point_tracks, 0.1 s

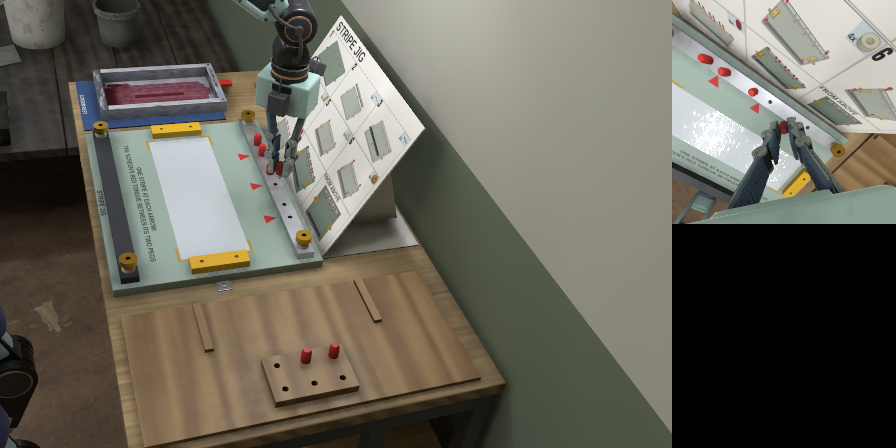R -101 -111 1437, -12 77 62, 93 31 -20, 14. Base. Camera 943, 12 -77 -63
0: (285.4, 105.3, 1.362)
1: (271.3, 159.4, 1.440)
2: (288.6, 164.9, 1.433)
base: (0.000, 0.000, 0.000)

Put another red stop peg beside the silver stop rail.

0: (282.7, 103.8, 1.392)
1: (272.2, 157.8, 1.469)
2: (282.0, 161.0, 1.465)
